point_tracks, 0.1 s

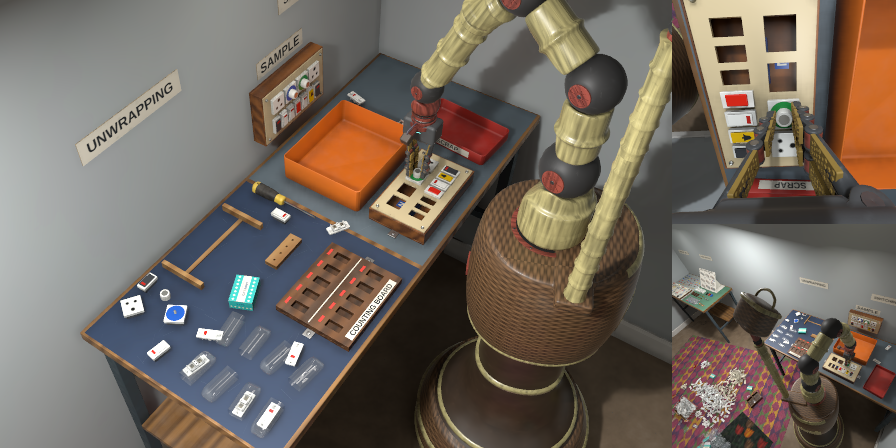R 221 -148 1997, 0 67 75, -83 -42 37, 22. Base. Camera 1474, 0 -66 -75
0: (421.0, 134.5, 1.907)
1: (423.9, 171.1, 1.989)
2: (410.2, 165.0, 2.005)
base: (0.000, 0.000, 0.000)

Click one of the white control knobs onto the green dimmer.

0: (421.4, 134.1, 1.906)
1: (425.9, 171.5, 1.986)
2: (409.0, 163.9, 2.006)
